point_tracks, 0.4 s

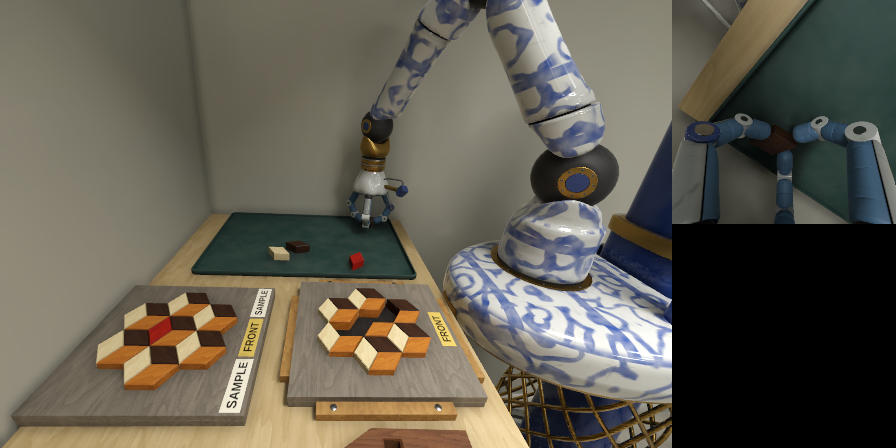R 83 0 807, -5 91 41, -95 8 -29, 28, tips 0 -24 132, 17 10 130, -19 12 131. Base. Camera 338, 5 -91 -41
0: (370.6, 179.5, 0.758)
1: (374.4, 222.4, 0.814)
2: (357.7, 223.8, 0.800)
3: (0.000, -0.024, 0.132)
4: (0.017, 0.010, 0.130)
5: (-0.019, 0.012, 0.131)
base: (0.000, 0.000, 0.000)

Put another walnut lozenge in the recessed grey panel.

0: (371.5, 166.1, 0.738)
1: (372.4, 211.2, 0.792)
2: (361.3, 212.0, 0.783)
3: (0.000, -0.021, 0.131)
4: (0.015, 0.008, 0.130)
5: (-0.015, 0.008, 0.130)
